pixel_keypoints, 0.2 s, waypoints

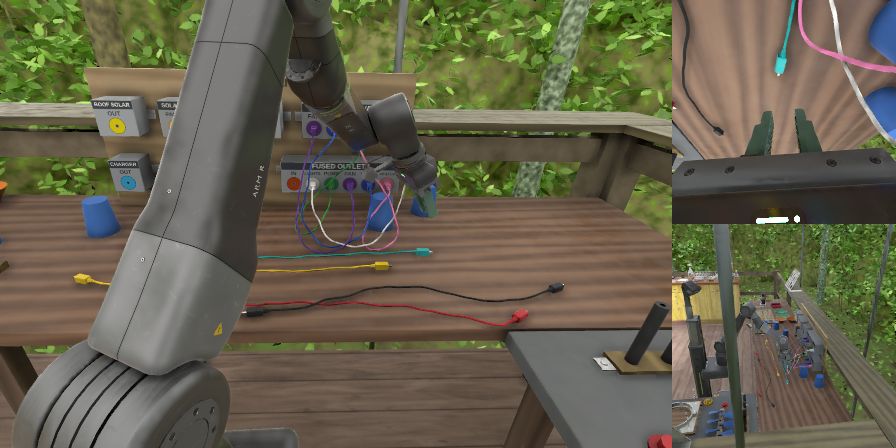R 204 -34 779, 43 74 52, -28 -44 85, 24. Base. Camera 443, 2 -89 -46

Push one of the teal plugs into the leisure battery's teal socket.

R570431531591504519584491520 B500500500
